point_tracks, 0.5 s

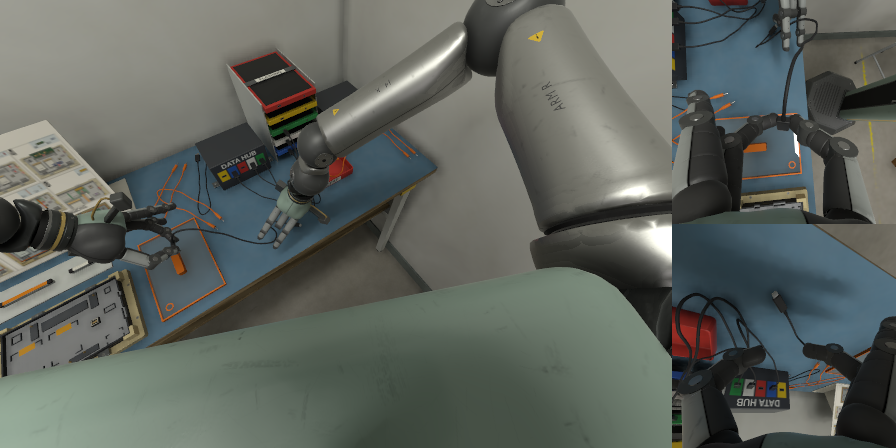R -134 -31 684, -35 27 90, -46 78 -42, 38, tips 0 -28 129, 23 100 131, 0 27 131, -23 102 130. L -339 42 494, 48 20 86, 45 78 -43, 8, tips 0 13 143, 23 -87 142, 0 -13 146, -23 -79 145. Base. Camera 659, 0 -48 -88
0: (296.7, 196.3, 0.577)
1: (293.3, 204.3, 0.696)
2: (282.2, 219.8, 0.672)
3: (0.000, -0.028, 0.129)
4: (0.023, 0.100, 0.131)
5: (0.000, 0.027, 0.131)
6: (-0.023, 0.102, 0.130)
10: (91.3, 234.1, 0.391)
11: (170.8, 249.1, 0.488)
12: (168.7, 237.8, 0.500)
13: (0.000, 0.013, 0.143)
14: (0.023, -0.087, 0.142)
15: (0.000, -0.013, 0.146)
16: (-0.023, -0.079, 0.145)
base: (0.000, 0.000, 0.000)

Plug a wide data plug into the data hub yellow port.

0: (313.7, 185.6, 0.554)
1: (307.4, 195.5, 0.674)
2: (296.0, 211.8, 0.649)
3: (0.000, -0.030, 0.129)
4: (0.023, 0.103, 0.128)
5: (0.000, 0.027, 0.130)
6: (-0.023, 0.102, 0.129)
10: (91.5, 234.0, 0.392)
11: (170.6, 247.4, 0.490)
12: (169.1, 239.4, 0.499)
13: (0.000, -0.022, 0.120)
14: (0.023, -0.089, 0.140)
15: (0.000, 0.038, 0.100)
